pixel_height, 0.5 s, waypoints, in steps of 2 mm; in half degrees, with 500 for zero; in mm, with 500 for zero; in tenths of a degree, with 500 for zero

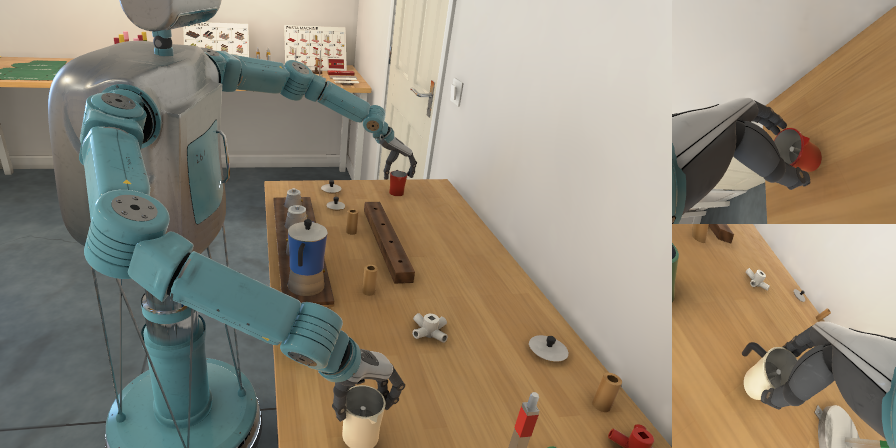R 77 643 577, 0 100 0, 89 0 45, 65, tips 15 9 124, 21 93 128, 4 85 125. L 249 662 1593, 0 100 0, -94 0 -35, 76, tips 15 -1 125, 21 -93 126, 4 -92 125. Base. Camera 1532, 2 48 88, 100 -5 0

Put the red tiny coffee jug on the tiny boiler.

R346345478500443500485t500508500i500503499m500495499 L398176432500500500485t500493500i500508500m500509500 B500500500
